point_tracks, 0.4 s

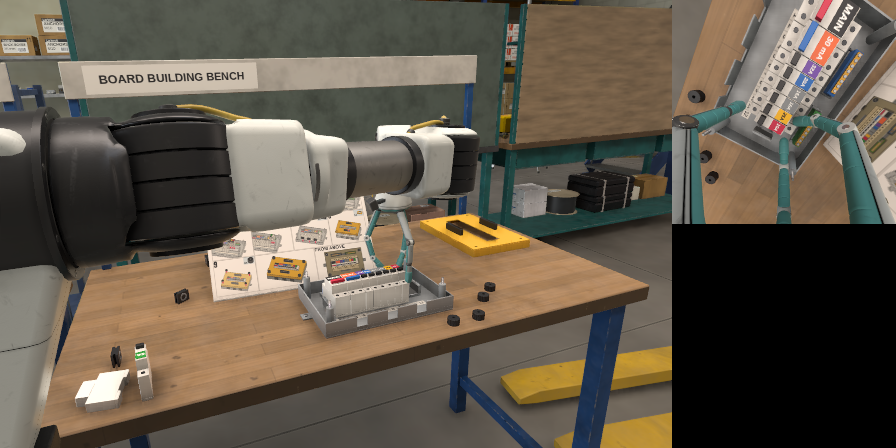R 135 102 1065, 4 96 27, -35 -24 90, 65, tips 0 -72 199, 19 11 200, -20 11 200. Base. Camera 497, -3 -95 -30
0: (391.9, 217.3, 1.033)
1: (400.7, 272.3, 1.027)
2: (383.9, 260.7, 1.104)
3: (0.000, -0.072, 0.199)
4: (0.019, 0.011, 0.200)
5: (-0.020, 0.011, 0.200)
base: (0.000, 0.000, 0.000)

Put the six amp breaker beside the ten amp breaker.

0: (391.2, 199.7, 1.019)
1: (400.6, 255.4, 1.013)
2: (382.9, 244.8, 1.089)
3: (0.000, -0.073, 0.200)
5: (-0.019, 0.011, 0.200)
